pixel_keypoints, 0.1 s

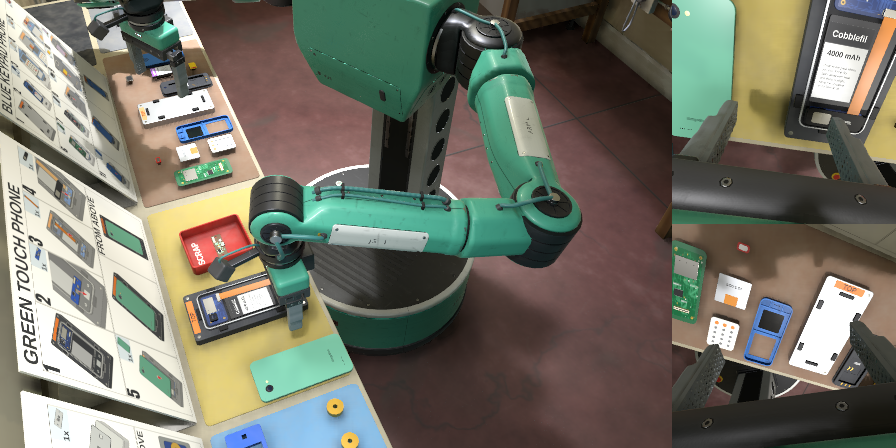R -336 -279 1216, 0 66 75, -79 -46 40, 110. L -78 118 987, 0 65 76, -37 -70 61, 79. Base. Camera 1680, 1 -66 -75

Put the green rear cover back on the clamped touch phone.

R312198500 L453591461447621466469700463 B500500500
